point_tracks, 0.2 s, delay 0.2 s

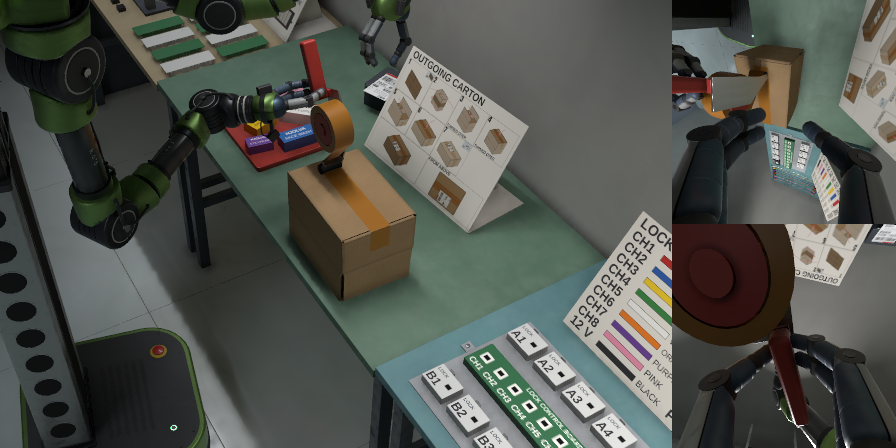R -46 -291 1935, 87 -33 37, -48 -36 80, 16, tips 0 -18 145, 12 14 145, -12 17 146. L 105 -368 1969, -14 94 32, 85 -5 52, 40, tips 0 29 146, 12 -28 147, -12 -28 147. Base. Camera 1513, 1 -72 -69
0: (265.0, 105.4, 1.891)
1: (317.9, 91.9, 1.921)
2: (310.4, 88.0, 1.950)
3: (0.000, -0.018, 0.145)
4: (0.012, 0.014, 0.145)
5: (-0.012, 0.017, 0.146)
10: (390.7, 3.1, 1.930)
11: (393.1, 58.5, 1.984)
12: (370.7, 57.2, 1.953)
13: (0.000, 0.029, 0.146)
14: (0.012, -0.028, 0.147)
15: (-0.012, -0.028, 0.147)
base: (0.000, 0.000, 0.000)

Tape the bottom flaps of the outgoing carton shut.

0: (260.1, 99.6, 1.908)
1: (311.1, 85.7, 1.944)
2: (306.8, 83.6, 1.961)
3: (0.000, 0.013, 0.129)
4: (0.012, -0.004, 0.138)
5: (-0.012, -0.011, 0.132)
10: (393.2, 4.4, 1.919)
11: (393.7, 59.0, 1.981)
12: (371.5, 58.1, 1.950)
13: (0.000, 0.029, 0.145)
14: (0.012, -0.028, 0.146)
